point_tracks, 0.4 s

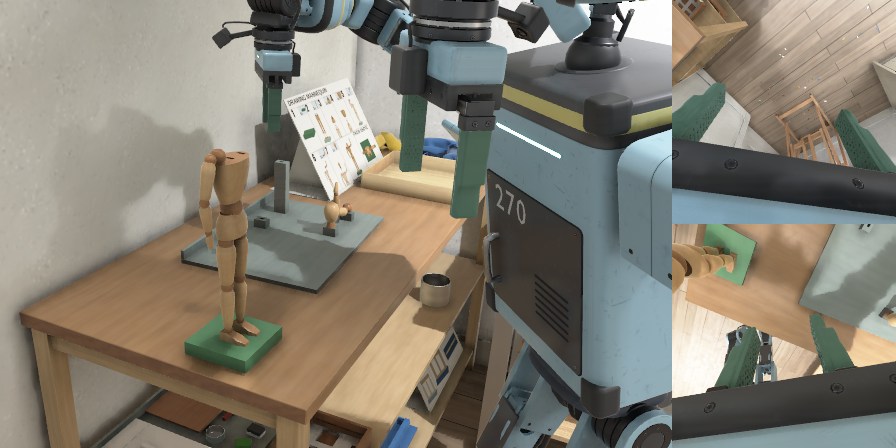R -112 -180 1121, -7 92 39, -24 -39 89, 50. L 88 -40 573, -4 92 39, 25 38 -89, 110. Base. Camera 634, 4 -92 -38
0: (272.1, 47.6, 1.074)
1: (273.2, 124.1, 1.089)
2: (267.2, 113.9, 1.152)
10: (449.2, 37.4, 0.527)
11: (466.3, 203.9, 0.516)
12: (408.3, 156.2, 0.631)
base: (0.000, 0.000, 0.000)

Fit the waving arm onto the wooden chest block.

0: (295.5, 58.4, 1.180)
1: (287.9, 127.4, 1.197)
2: (300.3, 118.6, 1.259)
10: (448.9, 37.3, 0.527)
11: (466.1, 203.6, 0.516)
12: (408.1, 156.1, 0.631)
